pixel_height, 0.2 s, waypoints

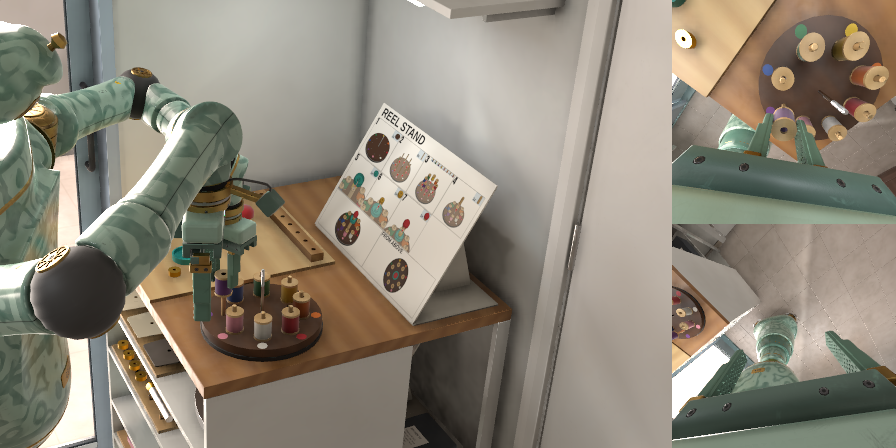R -131 720 1154, 0 100 0, 5 0 -100, 110. L -150 982 1607, 0 100 0, 84 0 -54, 30. Base. Camera 1086, 2 47 88, 100 -5 0

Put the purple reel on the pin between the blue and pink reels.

R204285366500500500500 L222278100500499499470 B500500500
